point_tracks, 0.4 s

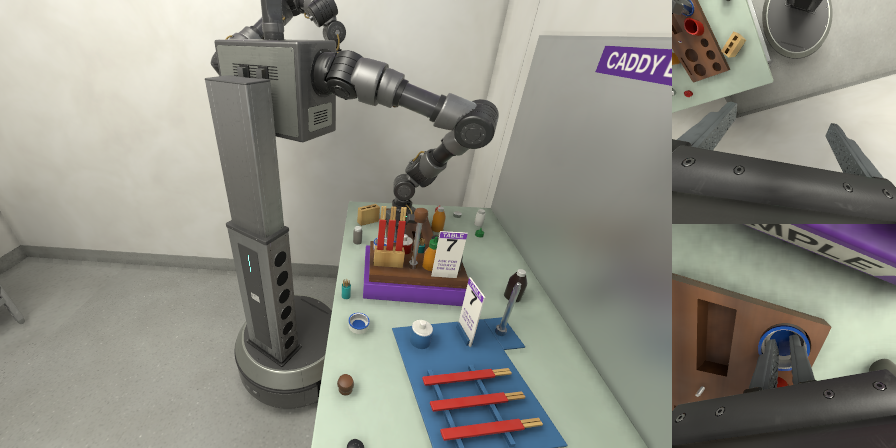R 231 54 1191, 0 86 51, -91 22 -36, 15. L -7 -503 1249, 0 86 51, -81 -30 50, 110. Base. Camera 1507, 0 -86 -51
0: (400.4, 209.0, 1.130)
1: (401.1, 236.4, 1.198)
2: (393.1, 238.6, 1.185)
10: (333.2, 59.4, 1.187)
11: (320.0, 92.3, 1.281)
12: (347.1, 95.6, 1.216)
base: (0.000, 0.000, 0.000)

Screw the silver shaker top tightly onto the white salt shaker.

0: (400.9, 205.5, 1.123)
1: (401.8, 233.2, 1.191)
2: (393.4, 235.5, 1.177)
10: (333.1, 59.4, 1.187)
11: (320.0, 92.3, 1.281)
12: (347.0, 95.5, 1.216)
